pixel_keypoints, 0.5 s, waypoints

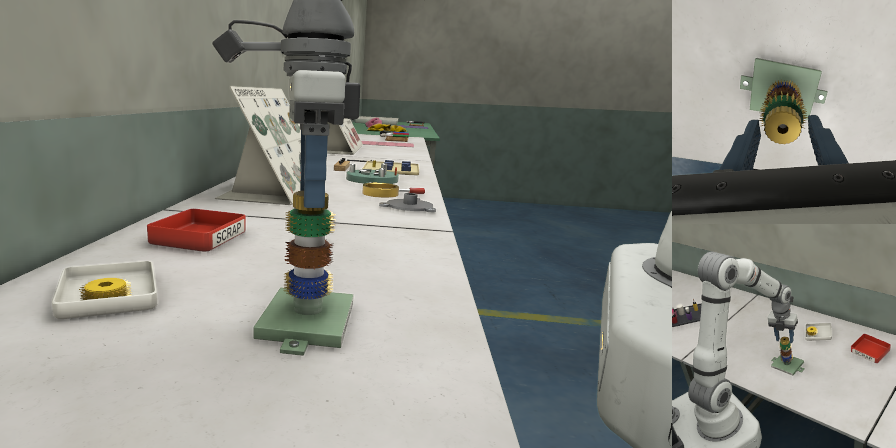R -26 -36 543, -4 97 24, -13 -25 96, 49. Camera 254, 4 -97 -25

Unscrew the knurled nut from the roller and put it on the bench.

R478275500476458499475440500
